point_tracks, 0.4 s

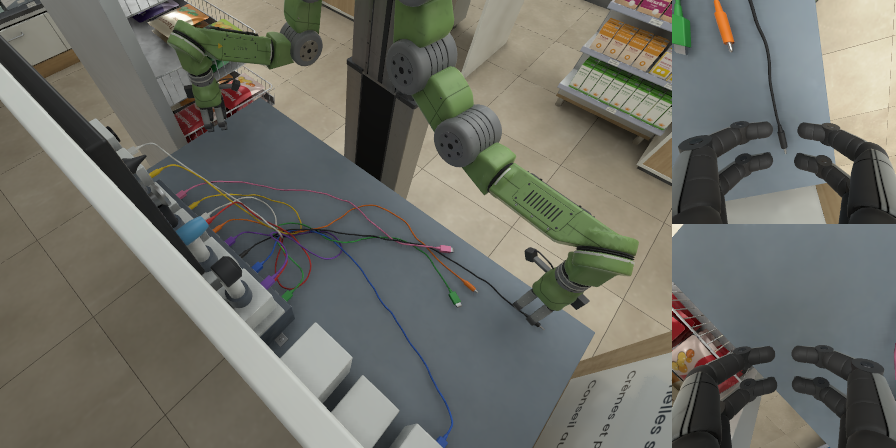R -344 -295 1054, -1 52 86, 21 84 -51, 15, tips 19 -16 130, 18 16 130, -18 16 131, -18 -16 131. L 441 183 799, 1 54 84, 85 -45 27, 23, tips 18 20 130, 18 -19 130, -18 -19 131, -18 19 131. Base. Camera 821, 1 -52 -85
0: (205.2, 88.2, 0.952)
1: (217.3, 118.4, 1.063)
2: (217.8, 126.8, 1.045)
3: (0.019, -0.016, 0.130)
4: (0.018, 0.016, 0.130)
5: (-0.018, 0.016, 0.131)
6: (-0.018, -0.016, 0.131)
10: (561.4, 283.9, 0.698)
11: (540.2, 300.3, 0.805)
12: (526.5, 310.3, 0.793)
13: (0.018, 0.020, 0.130)
14: (0.018, -0.019, 0.130)
15: (-0.018, -0.019, 0.131)
16: (-0.018, 0.019, 0.131)
base: (0.000, 0.000, 0.000)

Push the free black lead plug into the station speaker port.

0: (205.2, 88.2, 0.951)
1: (217.3, 118.4, 1.063)
2: (217.8, 126.8, 1.045)
4: (0.018, 0.015, 0.130)
10: (561.7, 287.9, 0.697)
11: (537.0, 301.3, 0.807)
12: (527.7, 314.3, 0.792)
13: (0.018, 0.019, 0.131)
14: (0.018, -0.018, 0.130)
15: (-0.018, -0.018, 0.130)
16: (-0.018, 0.018, 0.130)
